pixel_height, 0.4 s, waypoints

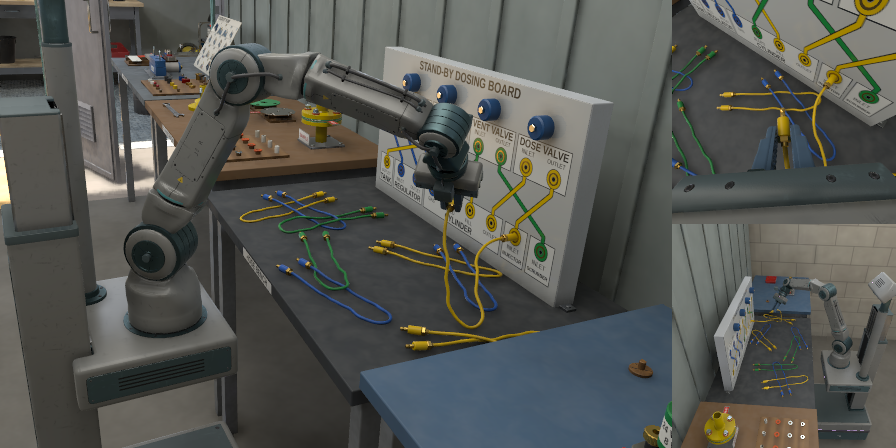R 235 410 1149, 23 76 60, 93 2 -38, 16. Base. Camera 604, 2 37 93, 100 -4 0

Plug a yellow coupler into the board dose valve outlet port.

R494184242498554500484 B500500500
